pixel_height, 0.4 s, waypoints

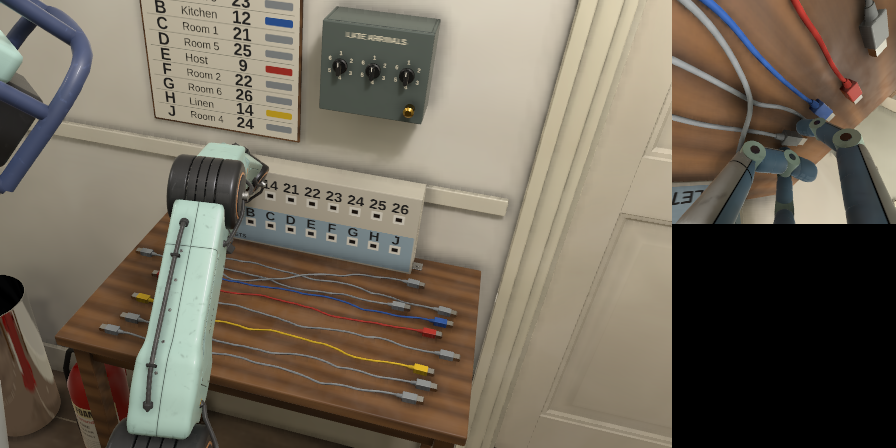R -265 832 1059, -46 89 4, -88 -46 8, 34, tips 0 26 111, 21 13 147, -21 13 147. Base. Camera 843, 3 57 82, 100 -6 0

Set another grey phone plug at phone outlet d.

R197252011500502500472t500500499i484491493m515490493 B499500500
